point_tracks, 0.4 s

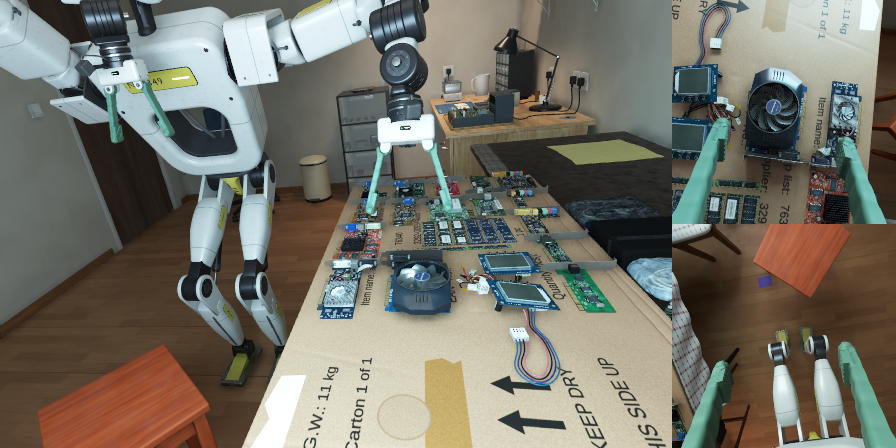R -462 -213 937, 13 91 39, -98 6 19, 124. L 134 -32 723, 4 100 4, -97 3 23, 124. Camera 1182, -13 -91 -40
0: (124.3, 80.7, 0.889)
1: (168.7, 130.6, 0.923)
2: (115.2, 136.6, 0.951)
10: (405.5, 140.2, 0.718)
11: (368.7, 207.3, 0.739)
12: (448.2, 204.3, 0.706)

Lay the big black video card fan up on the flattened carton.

0: (124.4, 80.7, 0.889)
1: (168.6, 130.6, 0.923)
2: (115.2, 136.6, 0.951)
10: (417.2, 173.9, 0.731)
11: (380.3, 239.3, 0.739)
12: (460.3, 237.3, 0.705)
